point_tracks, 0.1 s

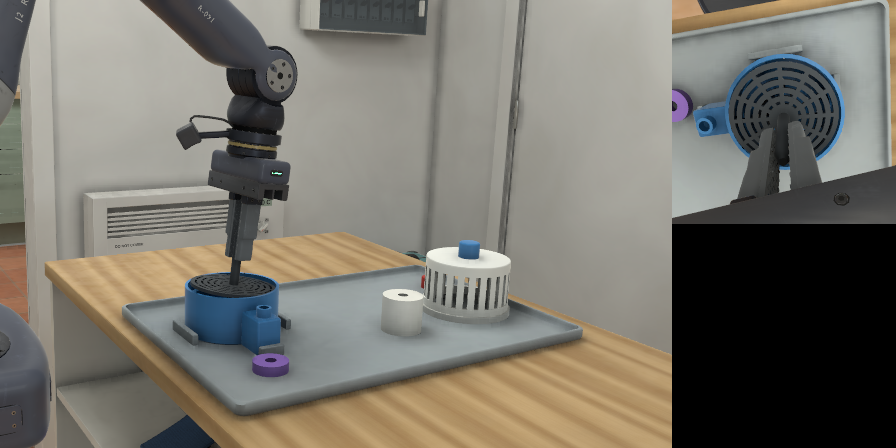R -124 32 1045, -14 98 13, -66 -19 73, 11. Base. Camera 369, 4 -98 -21
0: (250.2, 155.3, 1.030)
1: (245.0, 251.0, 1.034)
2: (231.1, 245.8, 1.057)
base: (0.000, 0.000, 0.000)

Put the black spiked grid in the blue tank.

0: (245.9, 160.1, 1.028)
1: (241.5, 255.0, 1.039)
2: (232.5, 251.7, 1.054)
